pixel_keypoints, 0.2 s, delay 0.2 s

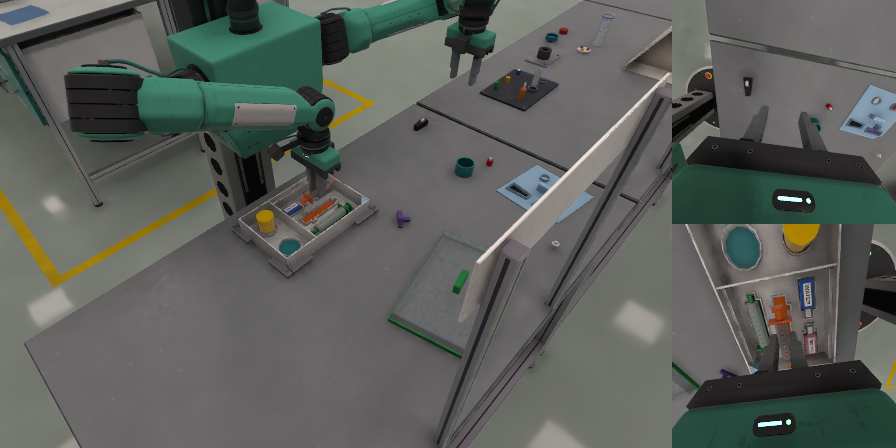R -43 -80 1025, 2 70 71, -70 -50 51, 15. L 328 -381 1153, 3 70 71, 70 49 -51, 46. Base. Camera 749, -3 -70 -71

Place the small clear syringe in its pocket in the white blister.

R478398522485464522477456518 L634209500636285500614273500 B500500500
